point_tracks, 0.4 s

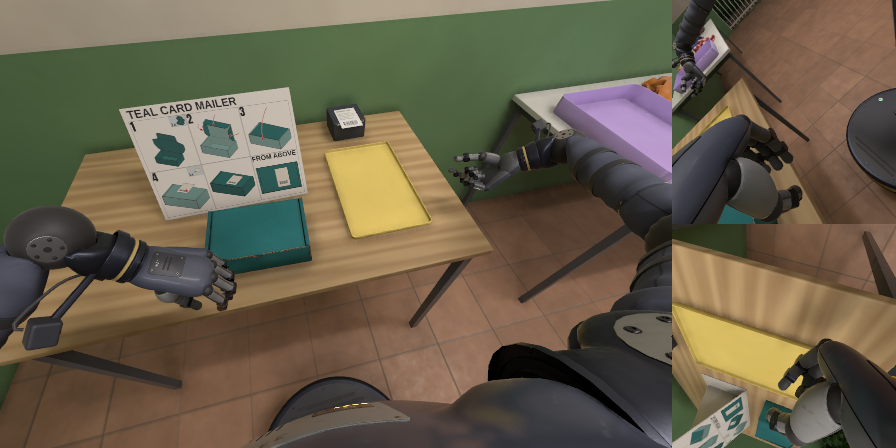R 315 -154 710, -97 -19 14, 0 60 80, 12, tips 15 28 124, 15 66 125, 6 44 74, -10 40 66, -22 39 60. L -219 136 464, 0 59 80, -100 7 -5, 26, tips 15 -26 124, 21 -67 126, 4 -67 125, -13 -68 121, -27 -70 109. Base. Head -15 54. Camera 1413, 0 -59 -80
0: (503.8, 171.7, 0.693)
1: (457.5, 159.4, 0.697)
2: (453.2, 168.9, 0.723)
3: (0.015, 0.028, 0.124)
4: (0.015, 0.066, 0.125)
5: (0.006, 0.044, 0.074)
6: (-0.010, 0.040, 0.066)
7: (-0.022, 0.039, 0.060)
10: (173.8, 270.8, 0.368)
11: (193.7, 303.5, 0.463)
12: (221.0, 301.3, 0.465)
13: (0.015, -0.026, 0.124)
14: (0.021, -0.067, 0.126)
15: (0.004, -0.067, 0.125)
16: (-0.013, -0.068, 0.121)
17: (-0.027, -0.070, 0.109)
base: (0.000, 0.000, 0.000)
head: (-0.254, 0.936)

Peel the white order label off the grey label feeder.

0: (503.8, 171.6, 0.694)
1: (457.5, 159.3, 0.698)
2: (453.1, 168.9, 0.724)
4: (0.015, 0.067, 0.125)
7: (-0.021, 0.039, 0.060)
10: (174.2, 270.4, 0.368)
11: (193.8, 303.2, 0.464)
12: (221.3, 301.0, 0.466)
15: (0.004, -0.068, 0.125)
16: (-0.013, -0.069, 0.121)
17: (-0.027, -0.071, 0.109)
base: (0.052, 0.000, 0.022)
